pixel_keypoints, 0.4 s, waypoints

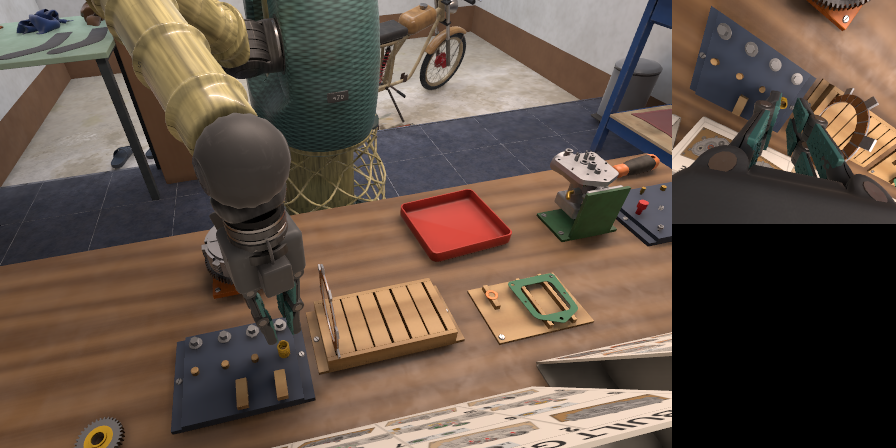R -76 117 541, 4 76 65, 88 -33 33, 19. Base. Camera 529, -4 -76 -65

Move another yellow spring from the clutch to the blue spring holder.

R373396652377512630408494635 B500500500
